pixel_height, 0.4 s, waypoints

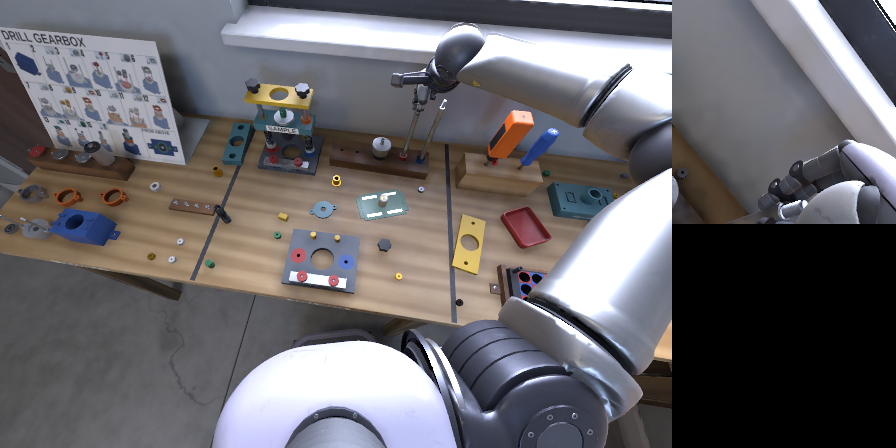R 189 416 510, 0 100 0, 15 0 99, 4, tips 12 31 104, 20 46 105, 5 48 105, -8 34 53. Base. Head -6 63. Camera 617, 0 89 45, 100 0 0

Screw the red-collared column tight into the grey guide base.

R416098235500493500496t502511496i499495498m500495498r500500497 B500500500 E500499
